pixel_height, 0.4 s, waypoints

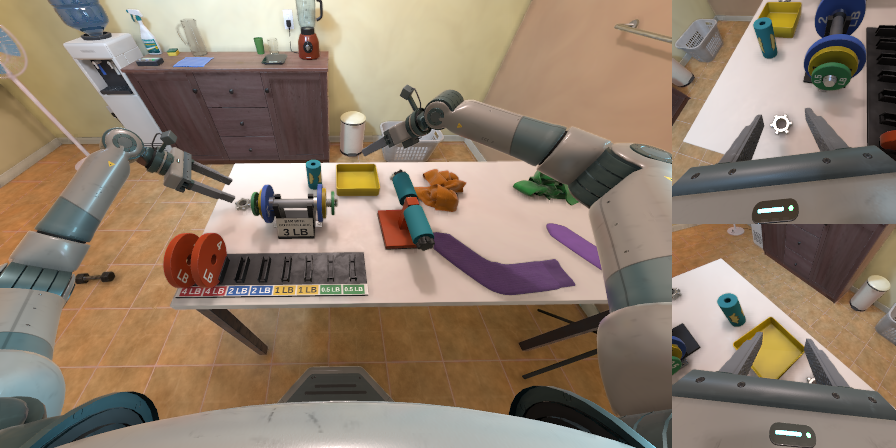R 133 421 686, -48 70 53, 76 3 65, 78. L -345 483 544, 62 74 26, 37 1 -93, 78. Base. Camera 578, 0 77 64, 100 0 0

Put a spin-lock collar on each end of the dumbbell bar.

R397159096506474503500 L237196044496504507500 B500500500
